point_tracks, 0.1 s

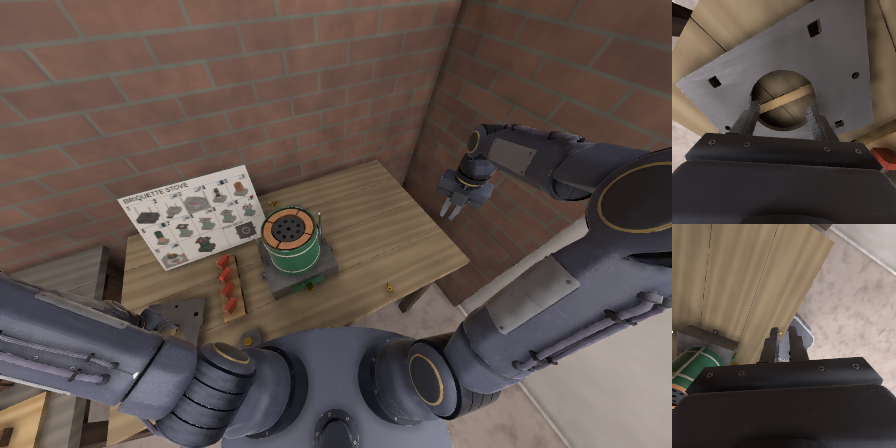R 316 -31 631, 0 60 80, 83 45 -34, 13. L -533 354 688, 0 60 80, 37 -74 56, 68. Base. Camera 1592, 0 -60 -80
0: (467.0, 180.1, 0.535)
1: (441.2, 209.6, 0.637)
2: (453.0, 214.8, 0.625)
10: (133.5, 329.5, 0.592)
11: (172.7, 324.0, 0.713)
12: (149.7, 353.4, 0.664)
base: (0.000, 0.000, 0.000)

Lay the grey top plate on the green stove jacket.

0: (466.9, 180.1, 0.535)
1: (441.1, 209.6, 0.637)
2: (452.9, 214.7, 0.625)
10: (139.0, 331.6, 0.610)
11: (176.4, 325.7, 0.730)
12: (154.3, 354.4, 0.682)
